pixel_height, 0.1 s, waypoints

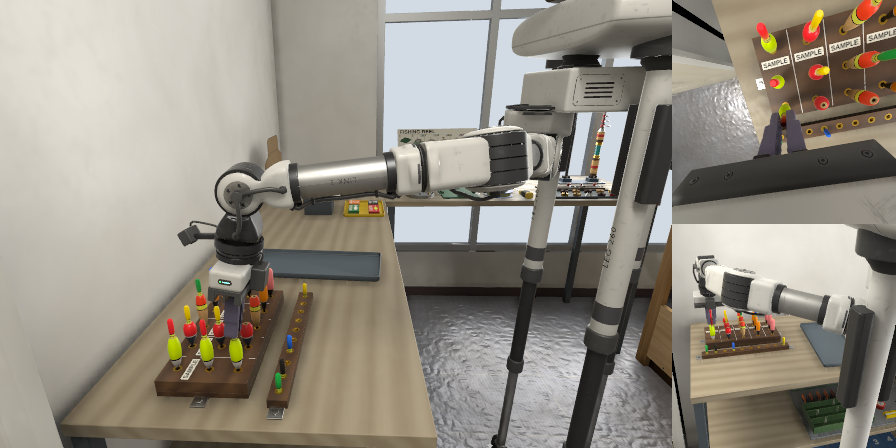R -169 342 521, -17 99 1, 7 0 100, 9. Base. Camera 457, -1 32 95, 100 2 0

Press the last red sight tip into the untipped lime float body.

R232325114500499500509 B500500500
